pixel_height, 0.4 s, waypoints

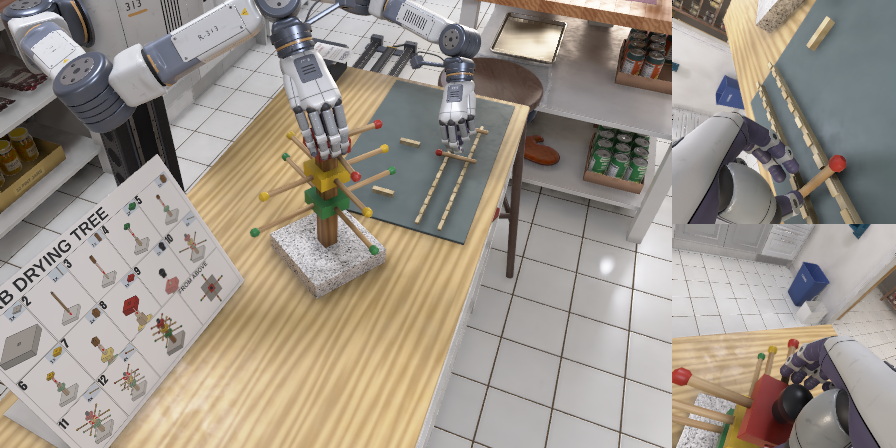R -8 584 803, 12 99 5, 38 0 -92, 74, tips 15 2 124, 21 91 125, 4 91 126, -13 92 122, -28 92 108. L 280 821 1089, 31 94 -12, 39 -1 92, 15, tips 15 -32 124, 24 -62 125, 6 -62 125, -10 -40 66, -21 -39 59. Base. Camera 882, 0 70 71, 100 -1 0

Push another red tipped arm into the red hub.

R328130302499500503499t500500500m500500500r500500500l500501500 L456144057499500500501t500500500i500500500m500500500r500500500l500500500 B500500500
